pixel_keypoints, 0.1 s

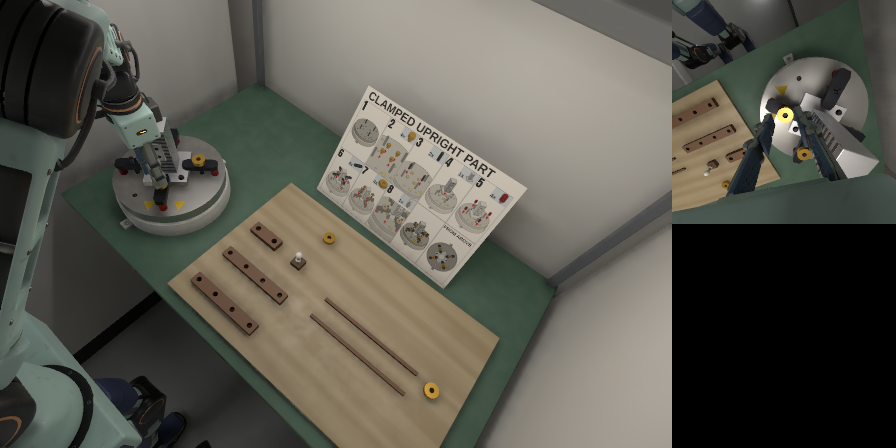R -386 -109 801, -12 54 84, -66 -67 34, 36. Base. Camera 821, 12 -54 -83

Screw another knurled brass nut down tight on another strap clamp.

R303366522328440520315416519
